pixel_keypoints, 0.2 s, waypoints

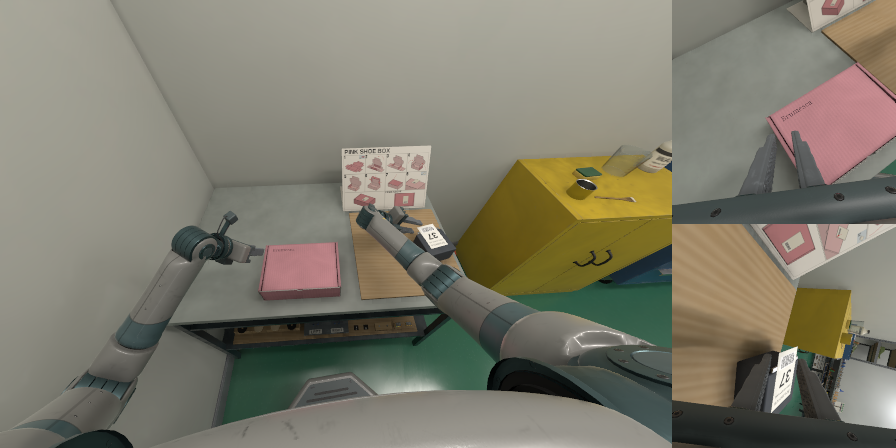R 328 12 934, 83 13 54, 48 -66 -58, 40. L -272 90 763, 19 16 97, 93 28 -23, 24. Base. Head -8 50. Camera 834, 0 -64 -77

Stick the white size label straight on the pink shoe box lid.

R557497500571511504583494497 L398535500 B500500500
